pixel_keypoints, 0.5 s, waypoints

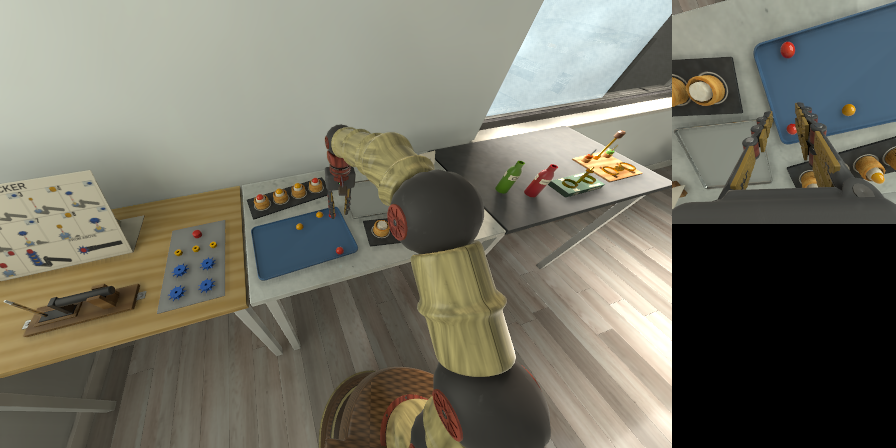R 12 -51 844, 0 64 77, -99 10 -9, 37. Base. Camera 724, 0 -64 -77

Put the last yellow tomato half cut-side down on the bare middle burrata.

R462446515473482516458485512 B500500500
